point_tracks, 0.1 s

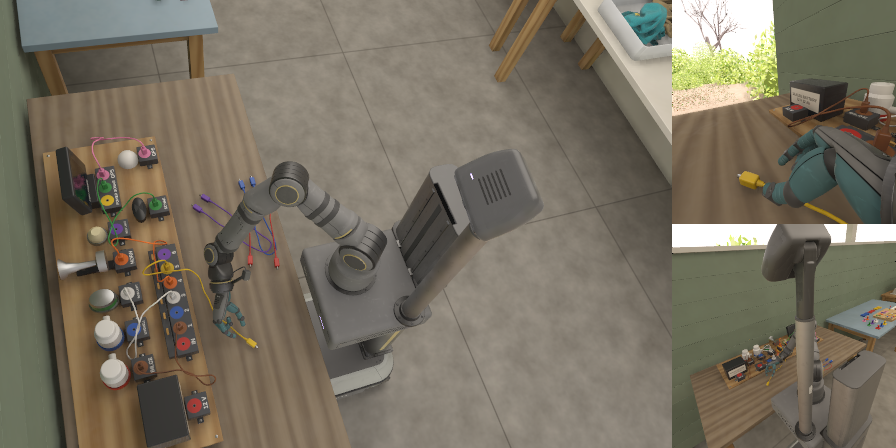R -270 288 1533, 49 72 50, -54 70 -47, 16, tips 13 19 105, 13 60 106, 5 36 62. Base. Camera 1556, 17 -46 -87
0: (210.1, 299.5, 1.473)
1: (240.5, 322.7, 1.542)
2: (232.3, 333.1, 1.524)
3: (0.013, 0.019, 0.105)
4: (0.013, 0.060, 0.106)
5: (0.005, 0.036, 0.062)
base: (0.000, 0.000, 0.000)

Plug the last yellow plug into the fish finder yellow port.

0: (217.8, 307.8, 1.485)
1: (247.7, 330.4, 1.553)
2: (239.5, 340.7, 1.537)
3: (0.012, 0.019, 0.105)
4: (0.012, 0.060, 0.106)
5: (0.005, 0.036, 0.063)
